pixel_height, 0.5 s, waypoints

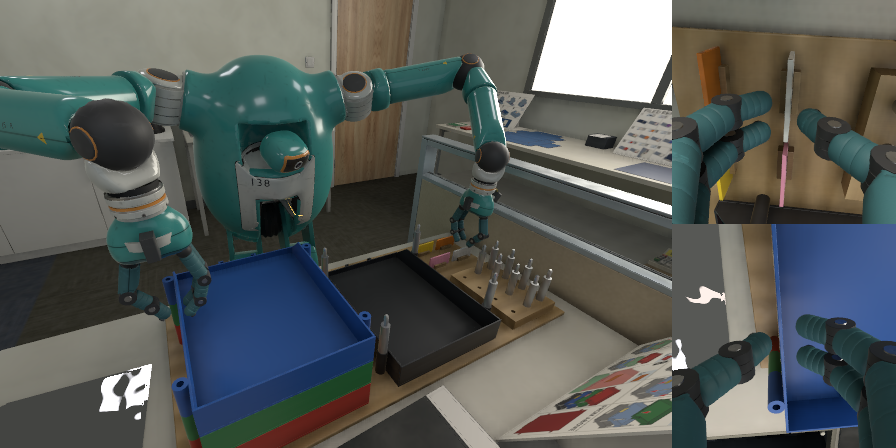R -215 314 352, 5 100 3, 88 -6 46, 16, tips 0 -17 145, 12 16 147, -12 16 147. L 364 443 779, -4 100 7, 46 8 -88, 17, tips 0 17 145, 12 -16 146, -12 -16 147. Base. Camera 516, 1 46 89, 100 -2 0

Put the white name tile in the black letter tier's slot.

R175304201500500500499t500500500i500500500m500500500 L462247043501499499492t500496500i500504500m500506499
